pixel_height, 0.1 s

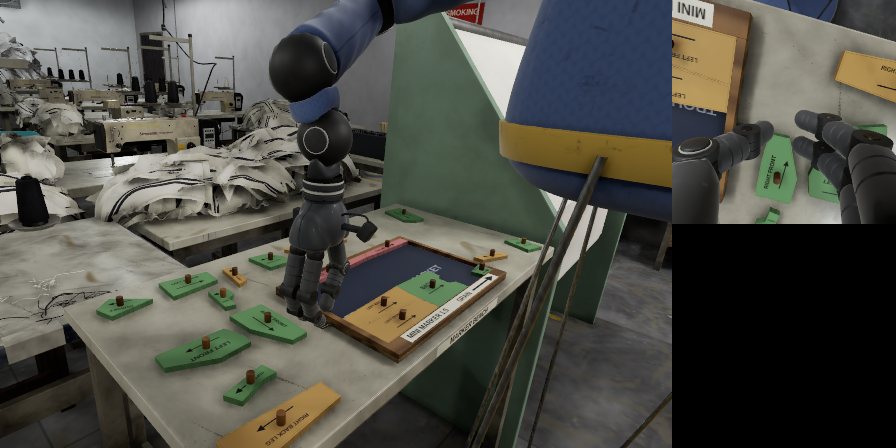R -9 343 580, 1 100 -1, -53 0 -85, 20, tips 0 -22 177, 15 20 178, -15 20 178. Base. Camera 427, 2 33 94, 100 -5 0

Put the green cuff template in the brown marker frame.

R292316084500506501501t500500500i500500500m500500500 B500500500
